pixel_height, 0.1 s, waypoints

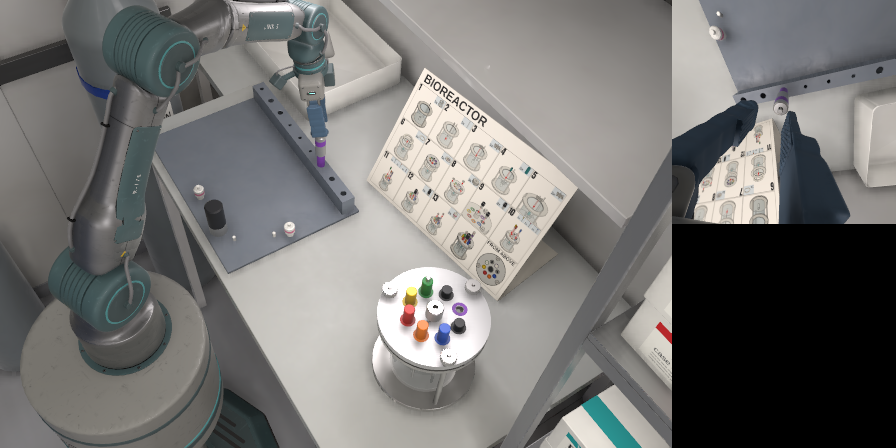R -34 1032 1062, 11 99 -2, -1 2 100, 33. Base. Camera 1223, 0 80 60, 100 0 0

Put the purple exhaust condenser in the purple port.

R317116189501500500499 B500500500
